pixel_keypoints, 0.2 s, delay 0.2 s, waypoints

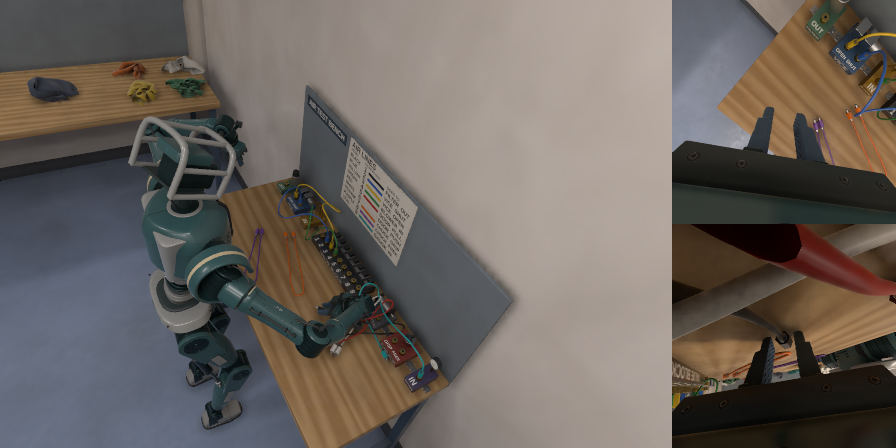R -48 323 1558, -71 20 67, -46 58 -67, 26. L -407 -258 1689, 2 51 86, 85 44 -28, 27. Base. Camera 1344, 13 -70 -70

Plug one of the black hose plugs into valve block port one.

R509623502487623496486628507 L394376500 B500500500
